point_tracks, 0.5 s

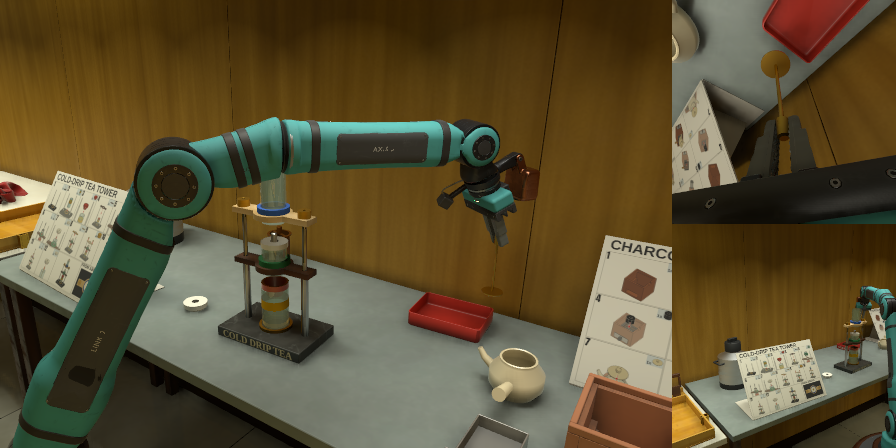R 342 30 1093, 37 83 42, -34 -30 89, 12. Base. Camera 610, 1 -95 -32
0: (483.9, 188.3, 1.042)
1: (503.0, 239.7, 1.078)
2: (493.6, 234.7, 1.107)
base: (0.000, 0.000, 0.000)

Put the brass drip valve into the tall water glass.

0: (432.6, 143.4, 1.012)
1: (451.8, 196.5, 1.057)
2: (445.9, 194.1, 1.075)
